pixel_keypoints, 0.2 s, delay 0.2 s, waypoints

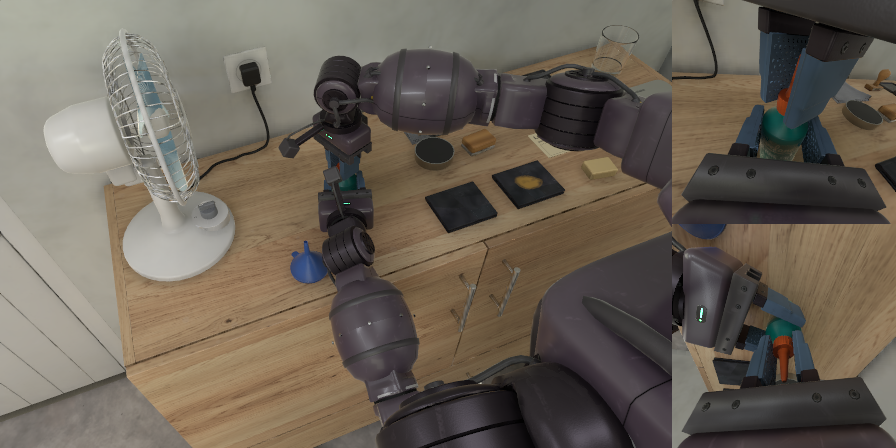R 13 -106 916, 5 63 78, -66 -56 49, 23. L 15 -77 948, -3 -71 70, 100 -6 -2, 47. Camera 745, -5 -63 -77

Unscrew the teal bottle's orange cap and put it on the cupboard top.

R503332498519418500494404498 L510506499523437500491439499
